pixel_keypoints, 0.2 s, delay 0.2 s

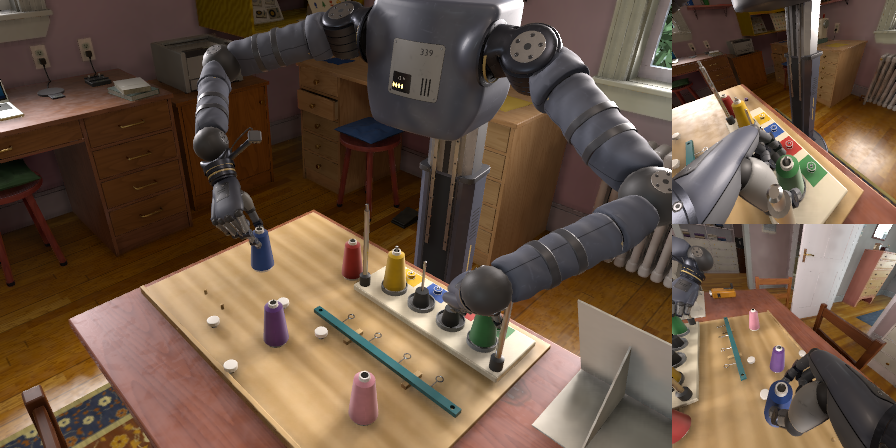R -162 27 1076, 50 76 42, -7 52 -85, 20, tips 15 22 124, 14 69 125, 6 45 63, -10 42 56, -22 41 51. L 280 161 954, 46 63 62, 39 49 -78, 33, tips 15 -14 124, 15 -79 126, 7 -43 74, -10 -40 66, -21 -39 60. Base. Camera 746, -1 -85 -52

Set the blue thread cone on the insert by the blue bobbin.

R434443460467509453464519465t501516496i502484496m500500500r500500500l500501499 L629572500t500500500i500500500m500500500r500500500l500499500 B500500500
